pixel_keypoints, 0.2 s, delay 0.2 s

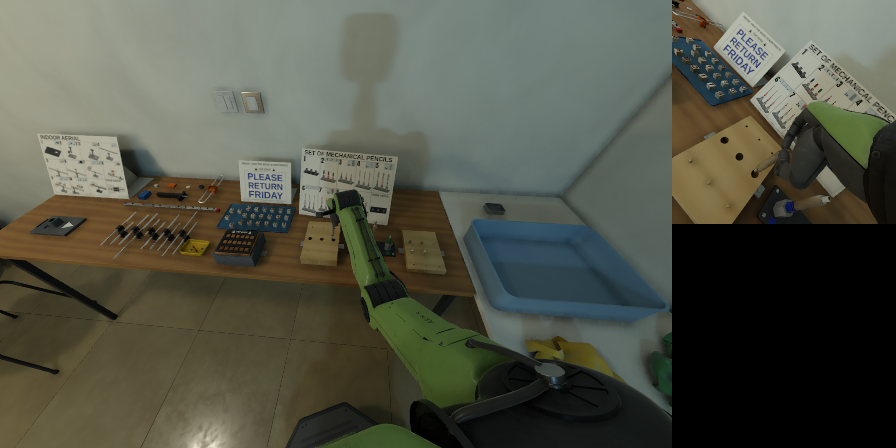R -9 -11 842, -2 64 77, -21 -75 62, 0, tips 18 36 106, 19 54 108, 7 44 67, -10 41 60. Base. Head -17 45. Camera 737, 0 -70 -71

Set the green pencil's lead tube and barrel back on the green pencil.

R497429422t501503499i500497498m500500499r500501499 B500500500
